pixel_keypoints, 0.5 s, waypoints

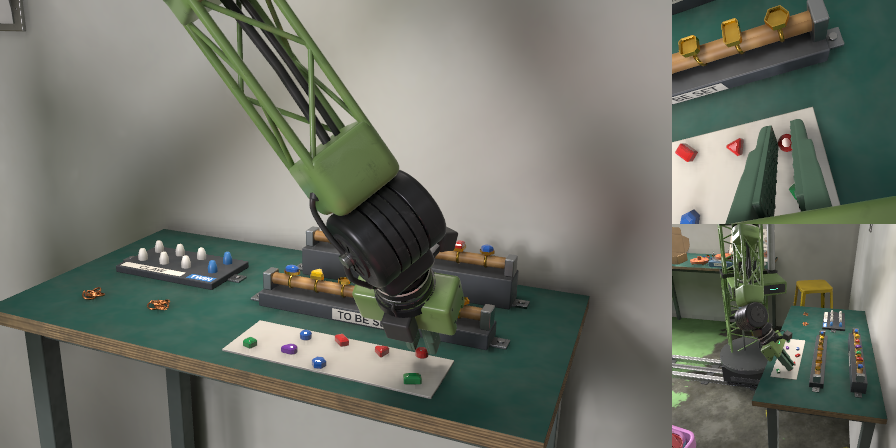R 109 150 884, 25 61 76, 90 13 -41, 14. Camera 432, 0 -95 -30

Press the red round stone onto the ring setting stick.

R519489600526568588541570598
